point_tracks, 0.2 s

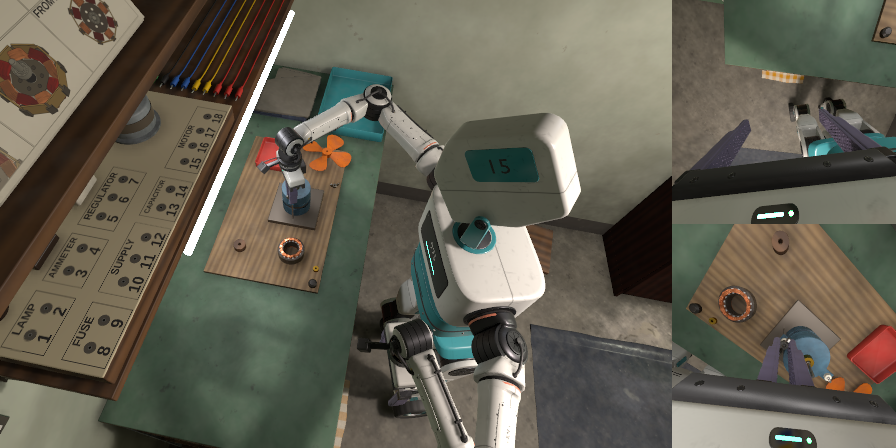R -144 -87 1360, -6 54 84, -37 -79 48, 15. L 128 353 1000, -6 54 84, -9 -84 53, 128. Base. Camera 2103, 6 -54 -84
0: (289.7, 172.8, 1.259)
1: (292.7, 200.4, 1.352)
2: (289.2, 192.2, 1.368)
10: (397.7, 357.0, 0.899)
11: (383.5, 339.8, 1.039)
12: (393.5, 403.5, 0.961)
base: (0.000, 0.000, 0.000)

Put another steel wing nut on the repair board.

0: (289.7, 172.3, 1.257)
1: (292.0, 198.2, 1.353)
2: (289.8, 193.5, 1.363)
